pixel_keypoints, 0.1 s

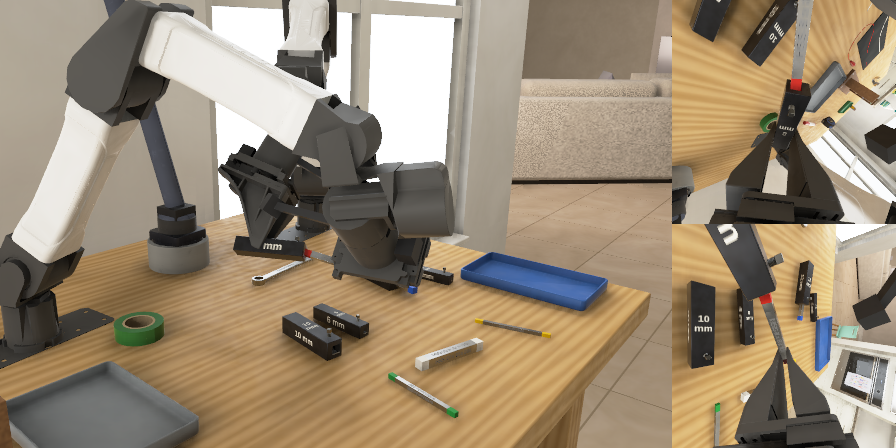R 33 55 797, 31 42 85, 29 -89 34, 7. L -96 25 823, -46 84 -28, -14 -38 -91, 21. Camera 380, 2 -96 -29

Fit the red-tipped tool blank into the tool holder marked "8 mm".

R488496501523567499526545496 L469414500422520507428533495
